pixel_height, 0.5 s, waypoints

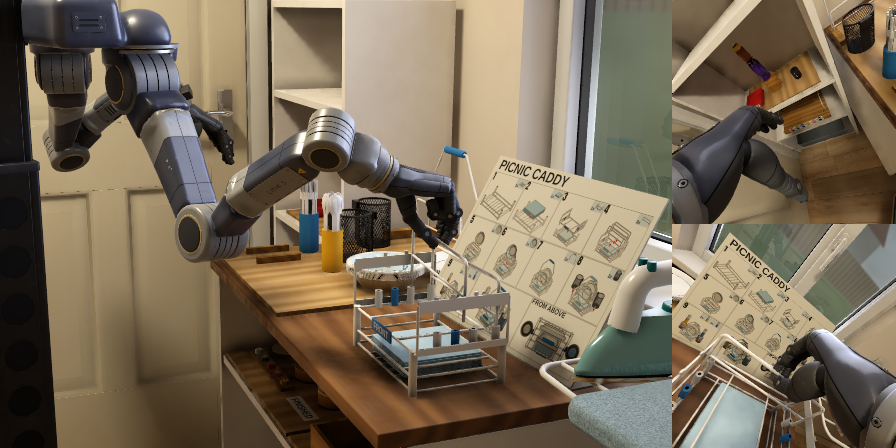R 153 335 1341, 32 94 12, 88 -34 33, 0, tips 16 38 124, 24 54 125, 7 52 125, -10 43 56, -22 41 51. L -295 353 2123, 0 100 0, -83 0 -55, 96, tips 15 12 123, 21 -106 124, 4 -106 125, -13 -107 122, -28 -104 102. Base. Camera 530, 0 23 97, 100 0 0

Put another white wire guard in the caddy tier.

R440243185497490499499t501511497i499496499m499494498r500500500l501499501 L206161176500500500500 B500500500
